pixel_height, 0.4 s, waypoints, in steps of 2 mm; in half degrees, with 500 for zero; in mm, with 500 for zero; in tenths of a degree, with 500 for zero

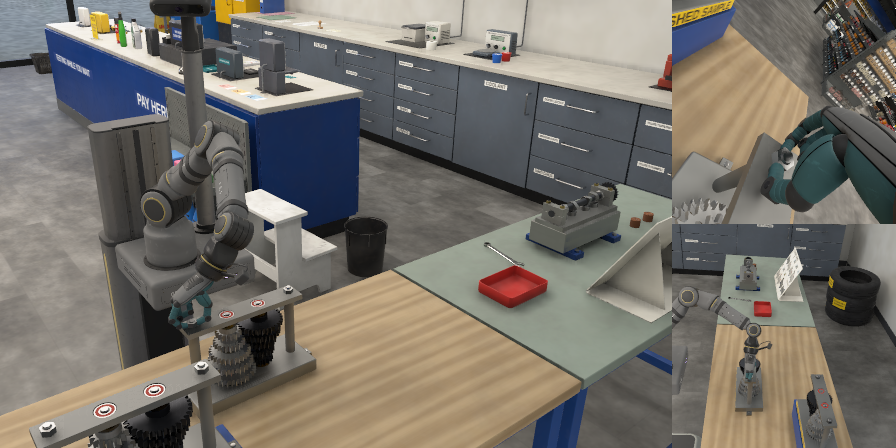R -292 731 1105, 1 100 0, -92 1 -40, 7, tips 15 25 90, 15 51 92, 6 38 53. Base. Camera 1733, 0 41 91, 100 0 0

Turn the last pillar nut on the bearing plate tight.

R191326501501583501493t499503499i500495498m500500500 B500500500
